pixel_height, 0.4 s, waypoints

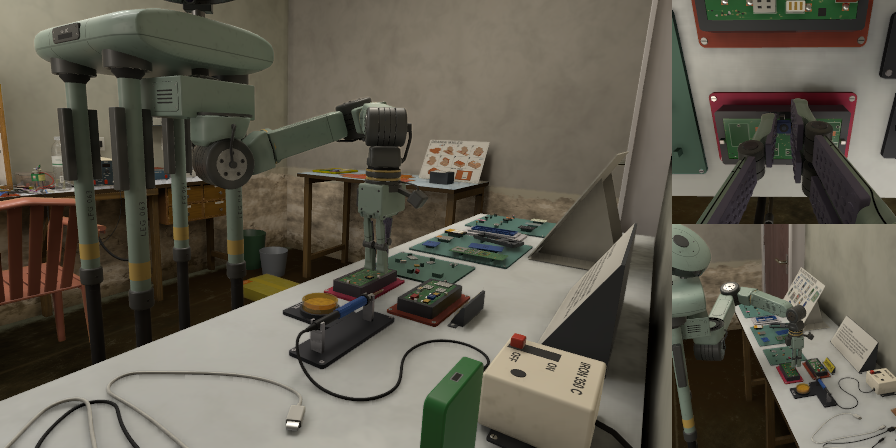R 89 233 785, 1 100 1, -60 1 -80, 11. Base. Camera 289, 1 21 98, 100 -3 0

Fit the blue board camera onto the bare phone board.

R366266049499499501498 B500500500
